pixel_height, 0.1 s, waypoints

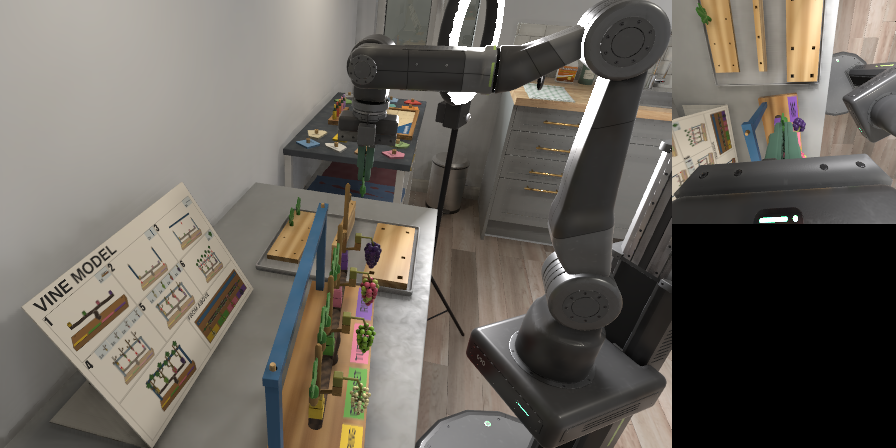R 74 372 834, 0 100 1, 99 0 -15, 2. Base. Camera 692, 2 51 86, 100 -4 0

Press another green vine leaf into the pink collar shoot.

R368178350499497500498 B500500500
